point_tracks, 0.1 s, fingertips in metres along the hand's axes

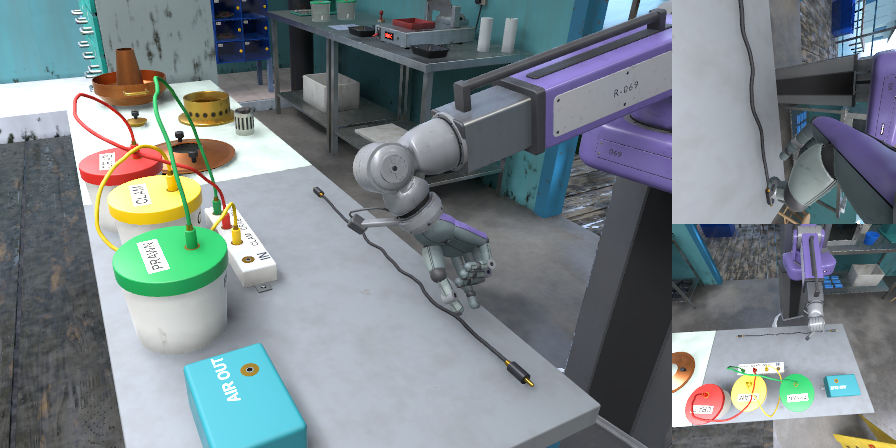R 185 112 772, 26 95 -17, 71 -7 70, 11, tips 15 26 122, 15 69 123, 6 36 87, -9 31 78, -19 32 70. Base. Camera 521, 0 -88 -47
0: (439.2, 221.8, 0.792)
1: (458.2, 303.4, 0.761)
2: (470.0, 299.6, 0.783)
3 thumb: (0.015, 0.026, 0.122)
4 index: (0.015, 0.069, 0.123)
5 middle: (0.006, 0.036, 0.087)
6 ring: (-0.009, 0.031, 0.078)
7 little: (-0.019, 0.032, 0.070)
base: (0.000, 0.000, 0.000)

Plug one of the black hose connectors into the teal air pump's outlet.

0: (457.4, 241.0, 0.770)
1: (480.3, 325.3, 0.735)
2: (495.1, 320.0, 0.752)
6 ring: (-0.009, 0.031, 0.077)
7 little: (-0.018, 0.033, 0.070)
